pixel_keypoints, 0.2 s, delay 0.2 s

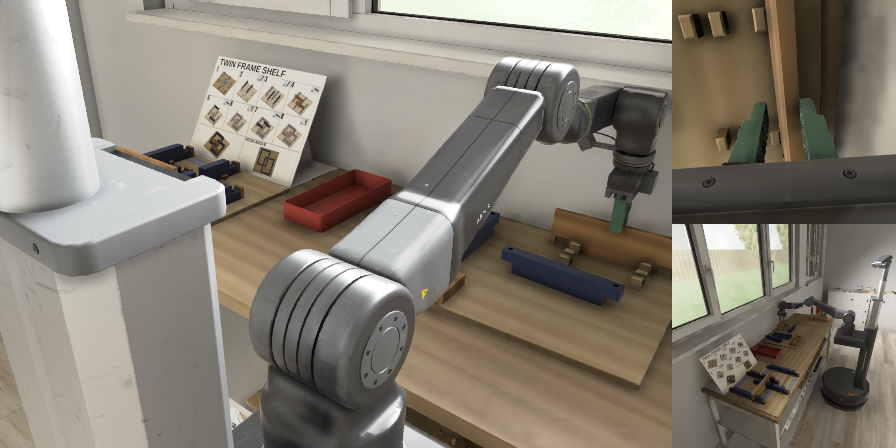R 544 -4 1153, 6 86 52, 61 -44 66, 26. Base. Camera 609, 0 -90 -44

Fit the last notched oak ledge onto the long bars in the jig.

R789436515775522520778514506 B500500500
